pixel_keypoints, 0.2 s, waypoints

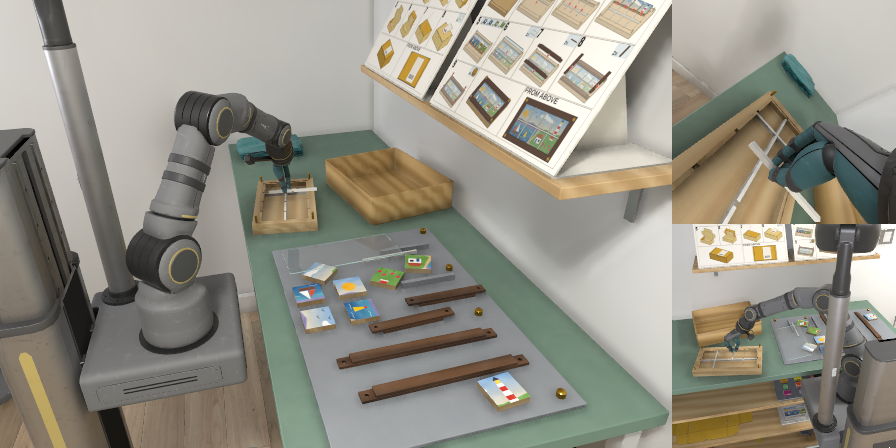R -141 -98 1428, 11 89 45, -3 -45 89, 1, tips 12 31 104, 17 45 105, 3 45 106. Base. Camera 631, -3 -89 -45

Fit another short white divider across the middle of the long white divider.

R434396523441457526441454520t500507498i500496498m501498499 B500500500
